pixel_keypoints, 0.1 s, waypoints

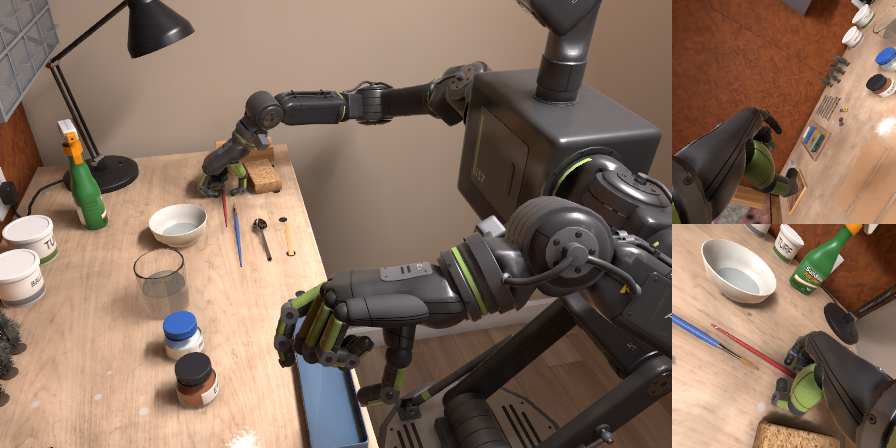R -252 -60 1245, -1 83 56, -97 12 -19, 12, tips 17 28 106, 18 66 107, 6 43 74, -10 40 66, -22 39 59. L -9 134 473, -45 87 20, 89 45 4, 39, tips 15 -10 115, 15 -84 117, 6 -44 74, -10 -41 66, -21 -39 59. Camera 651, 0 -82 -57

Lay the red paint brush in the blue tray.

R383389501395459500384462501t500504500i500497501m500500500r500499500l500500500 L551552501516751501459710502t500501500i500499500m500500501r500501498l500500500
